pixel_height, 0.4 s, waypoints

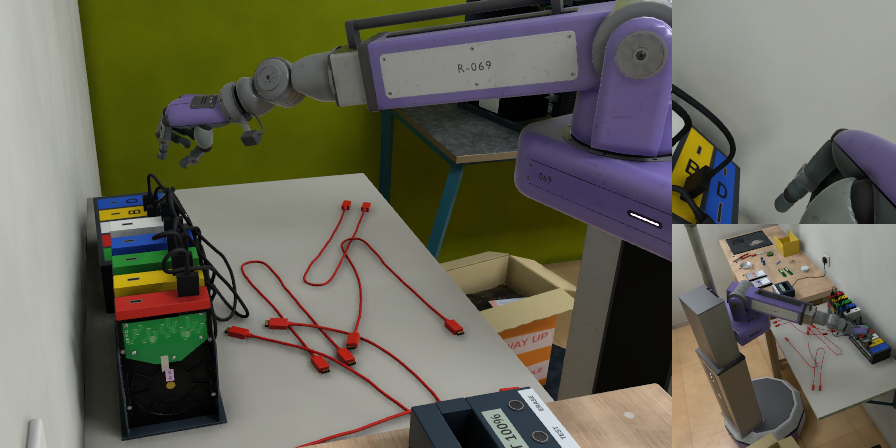R -257 451 1188, -38 88 30, -92 -38 -5, 7, tips 15 29 122, 15 66 123, 6 36 87, -9 31 78, -18 32 70. Base. Camera 604, 1 43 90, 100 -2 0

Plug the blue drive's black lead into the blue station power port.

R178161146509510513501t500500500i500500500m500500500r500500499l500500500 B500500500
